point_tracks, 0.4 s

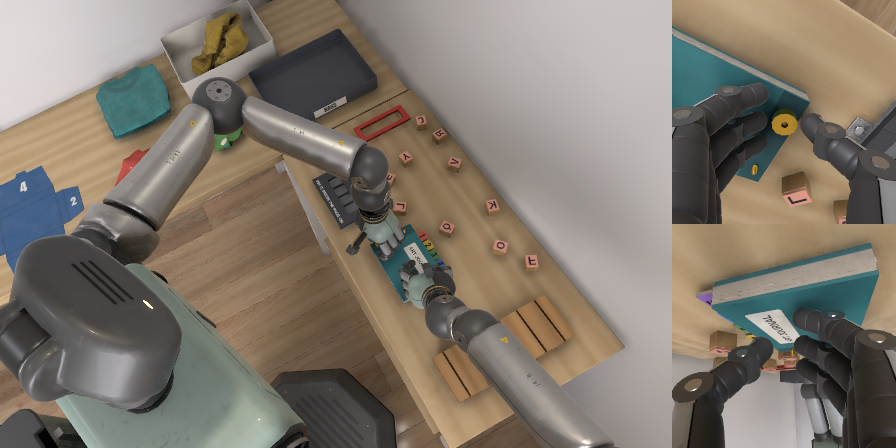R 190 106 1092, -2 -24 97, -96 27 5, 16, tips 0 -18 145, 23 16 146, 0 16 146, -23 16 147. L 101 42 1153, 15 45 88, -75 -53 39, 26, tips 0 23 145, 23 -21 146, 0 -21 147, -23 -20 147. Base. Camera 1892, -15 -45 -88
0: (432.7, 291.7, 0.976)
1: (429.2, 269.0, 1.091)
2: (413.4, 273.2, 1.093)
3: (0.000, -0.018, 0.145)
4: (0.023, 0.016, 0.146)
5: (0.000, 0.016, 0.146)
6: (-0.023, 0.016, 0.147)
10: (374.2, 217.2, 1.047)
11: (370.5, 235.5, 1.162)
12: (386.0, 246.3, 1.144)
13: (0.000, 0.023, 0.145)
14: (0.023, -0.021, 0.146)
15: (0.000, -0.021, 0.147)
16: (-0.023, -0.020, 0.147)
base: (0.000, 0.000, 0.000)

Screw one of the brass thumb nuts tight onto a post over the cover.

0: (432.6, 293.5, 0.982)
1: (429.5, 270.8, 1.097)
2: (413.7, 275.1, 1.099)
4: (0.023, 0.025, 0.150)
10: (374.8, 216.7, 1.047)
11: (370.2, 242.7, 1.154)
12: (387.3, 238.3, 1.152)
13: (0.000, 0.019, 0.145)
14: (0.023, -0.018, 0.146)
15: (0.000, -0.018, 0.147)
16: (-0.023, -0.017, 0.147)
